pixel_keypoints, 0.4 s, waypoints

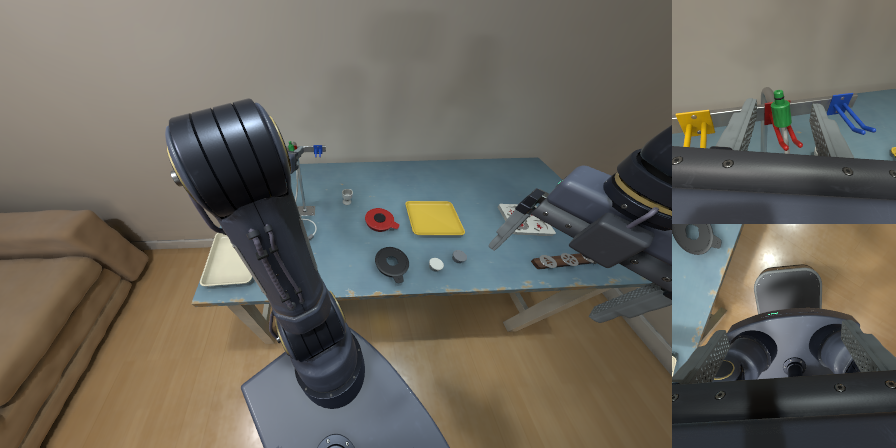R 263 60 280, 0 65 76, 60 61 -52, 110. L -138 -230 689, 27 -57 78, 96 20 -18, 52. Camera 746, 0 -64 -77

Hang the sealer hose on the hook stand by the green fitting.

R809468500658520500771633500 L427418440
